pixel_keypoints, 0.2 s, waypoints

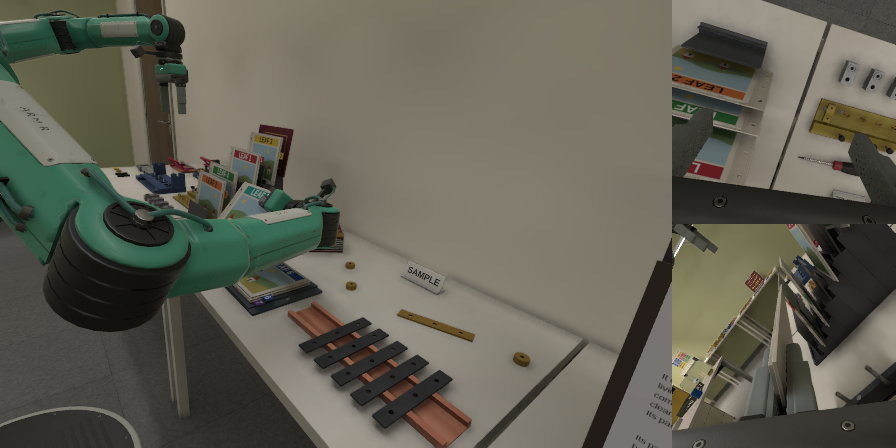R -160 -48 816, -62 -25 75, 57 51 64, 5. L -484 -343 1058, -6 95 31, -71 -26 66, 110. Base. Camera 395, 6 -95 -31

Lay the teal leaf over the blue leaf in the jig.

R463493497433472501438480495 L334262500 B500500500
